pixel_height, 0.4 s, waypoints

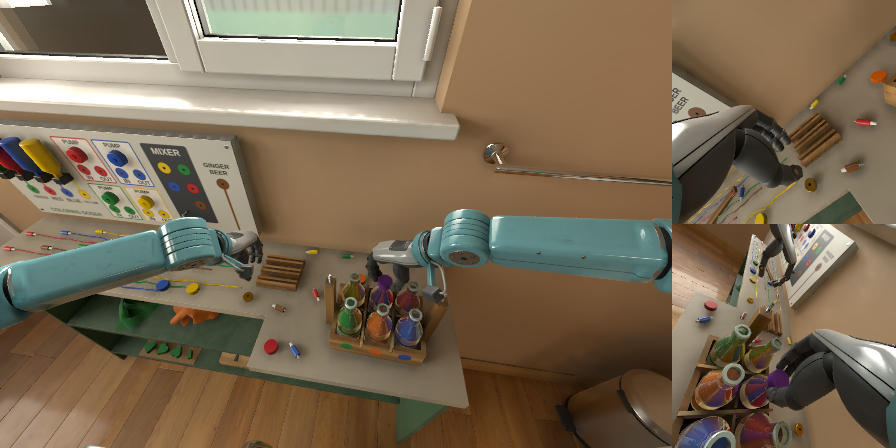R 107 475 318, 1 100 0, -76 1 66, 28, tips 15 25 124, 21 69 125, 4 68 126. L -199 488 365, 0 100 0, -14 0 -99, 35, tips 15 -22 124, 21 -72 126, 4 -72 126. Base. Camera 640, 0 69 72, 100 0 0

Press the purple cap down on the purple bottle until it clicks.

R384279170500500500497t500502500i500500500m500499500 L251266152500500500499t500500500i500500500m500499500 B500500500
